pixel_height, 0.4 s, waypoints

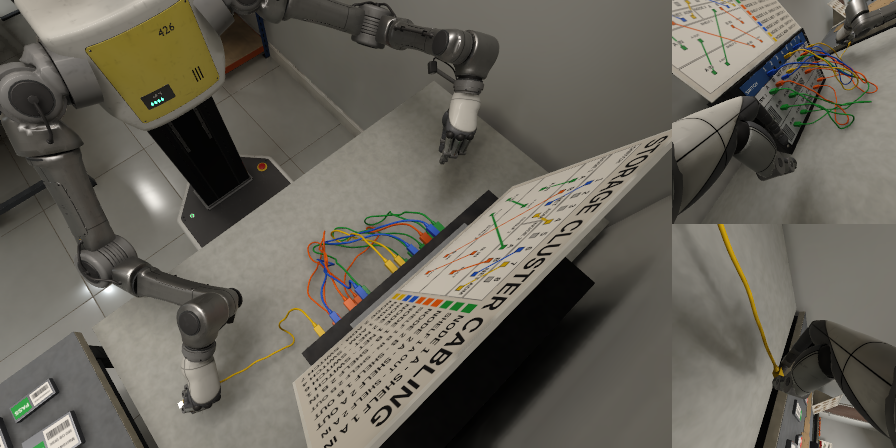R -333 875 -67, -61 71 -37, 52 0 -86, 2, tips 16 37 135, 17 61 136, 7 49 68, -11 46 60. L 263 750 496, -8 97 -24, 11 25 96, 14, tips 15 -29 134, 17 -71 136, 7 -47 80, -11 -43 71. Base. Camera 941, -1 93 38, 100 1 0

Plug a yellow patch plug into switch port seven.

R216372129499453500498t503528489i505473488m500500500r500500500 L442152191500500500499t500499500i500500500m500500500r500499500 B500500500
